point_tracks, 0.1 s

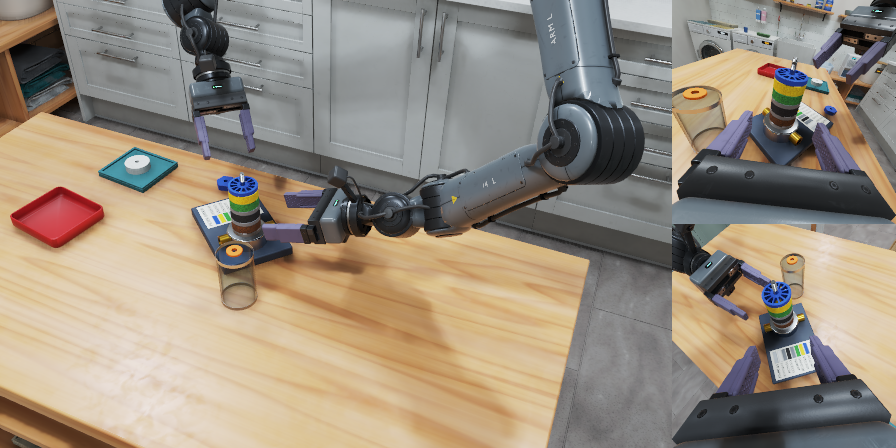R -194 -136 1223, 22 97 -8, -94 20 -26, 70. L -92 -14 1161, -92 -1 40, 33 -59 74, 84. Base. Camera 809, 1 -78 -63
0: (213.8, 83.8, 1.232)
1: (252.0, 143.3, 1.234)
2: (202.9, 151.6, 1.211)
10: (345.7, 214.6, 1.113)
11: (292.4, 197.5, 1.199)
12: (268.9, 232.9, 1.122)
base: (0.000, 0.000, 0.000)

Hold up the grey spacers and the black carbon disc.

0: (213.8, 84.0, 1.233)
1: (252.0, 143.4, 1.235)
2: (202.9, 151.7, 1.211)
10: (345.7, 214.7, 1.113)
11: (292.4, 197.5, 1.199)
12: (268.9, 232.9, 1.122)
